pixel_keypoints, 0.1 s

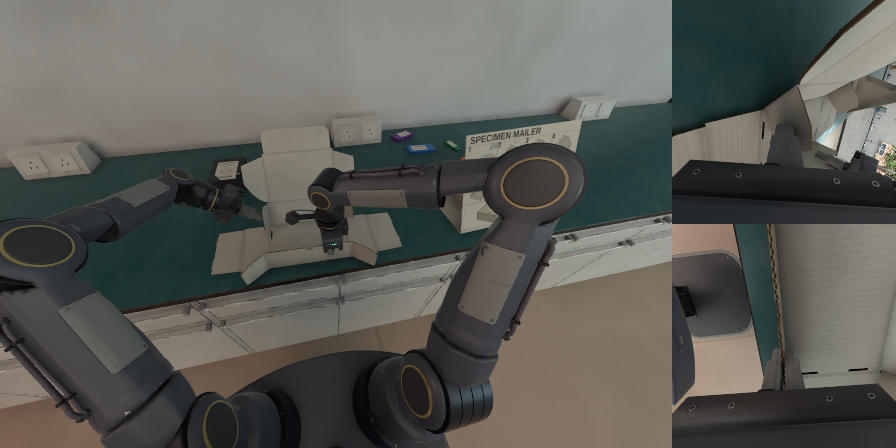R -16 72 631, 0 64 77, -18 -76 63, 3. L -238 -25 694, 75 32 58, 63 -59 -49, 0. Base. Camera 573, 0 -66 -75

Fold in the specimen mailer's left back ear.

R493495501494540506493534497 L395462515436479509431488516 B500500500
